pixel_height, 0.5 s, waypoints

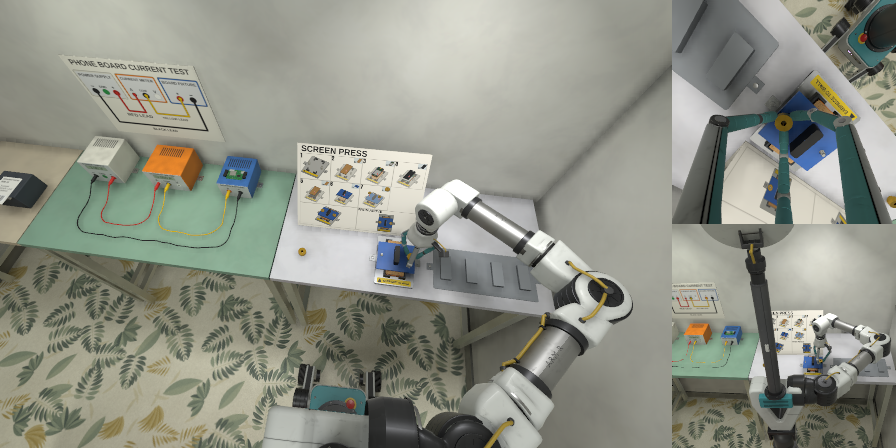R 242 952 421, 0 100 0, -100 0 -8, 22, tips 0 -18 199, 15 8 199, -15 8 199. Base. Camera 998, 0 87 50, 100 1 0

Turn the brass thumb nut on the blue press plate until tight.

R410256048500428500507t500497500i503502500m497502500 B500500500
